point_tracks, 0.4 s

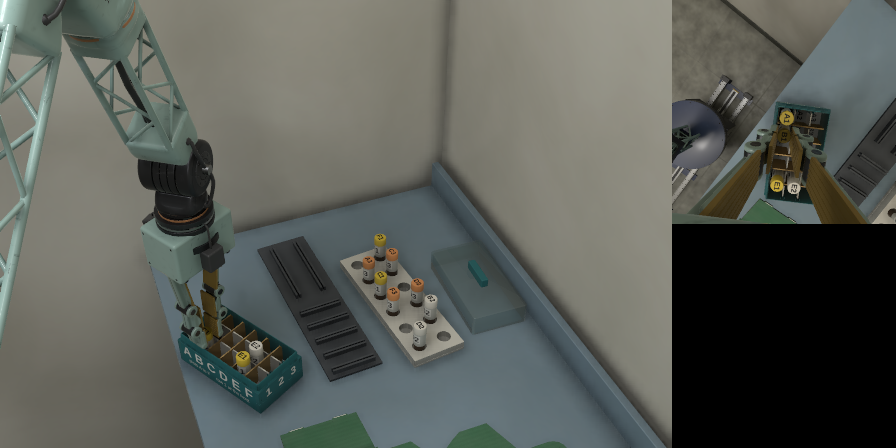R -221 176 1489, 3 77 63, 65 -50 58, 22. Base. Camera 1165, -3 -78 -63
0: (195.0, 274.9, 1.413)
1: (195.1, 334.3, 1.477)
2: (213.4, 320.2, 1.501)
base: (0.000, 0.000, 0.000)

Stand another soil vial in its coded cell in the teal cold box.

0: (195.0, 274.9, 1.413)
1: (193.0, 336.1, 1.473)
2: (215.5, 318.4, 1.504)
